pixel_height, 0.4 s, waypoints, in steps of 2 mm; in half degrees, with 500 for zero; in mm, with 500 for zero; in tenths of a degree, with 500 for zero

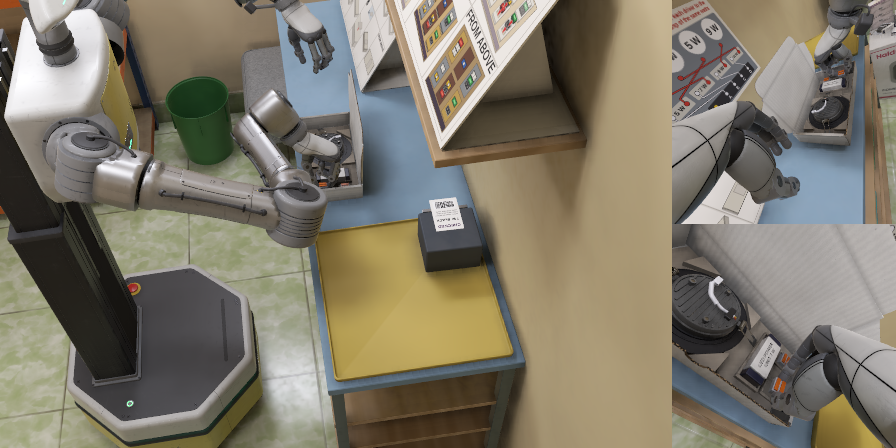R -111 1335 1231, -5 96 -27, 99 8 8, 7, tips 16 34 134, 17 67 135, 7 48 68, -11 47 60. L -141 1236 1556, 6 100 -6, -74 9 67, 40, tips 14 -23 134, 25 -79 136, 6 -79 136, -11 -79 132. Base. Camera 2170, -5 77 64, 100 6 0

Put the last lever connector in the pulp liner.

R322185413491500499493t501508498i501492498m500500500r500500500 L309062467500500500501t500500500m501500500r500500500 B500500500
